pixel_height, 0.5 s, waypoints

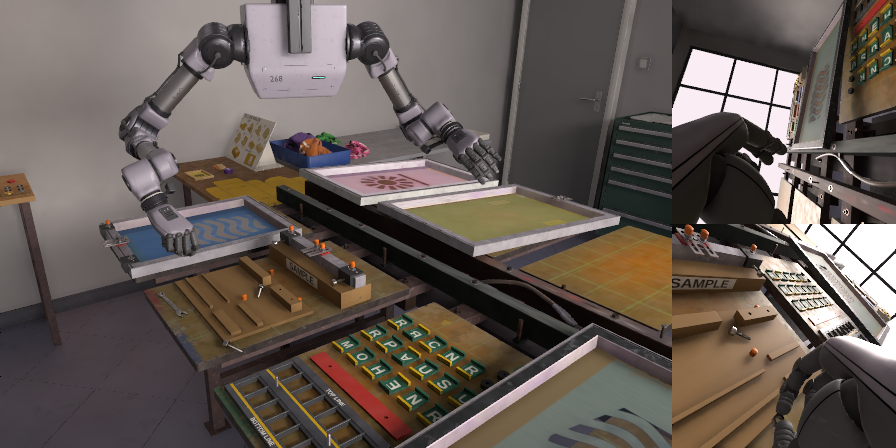R -385 555 1194, 0 100 0, 85 0 -53, 0, tips 15 36 108, 22 55 110, 5 44 68, -12 42 60, -27 38 54. L 379 386 1318, 62 74 -28, 13 26 96, 96, tips 15 12 123, 26 -105 124, 5 -106 125, -16 -106 122, -40 -102 103. Base. Camera 668, 0 36 93, 100 0 0

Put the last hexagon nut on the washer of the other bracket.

R182256113500500500501t500502499i500497499m500500500r500500500l500500500 L481176282 B460394500
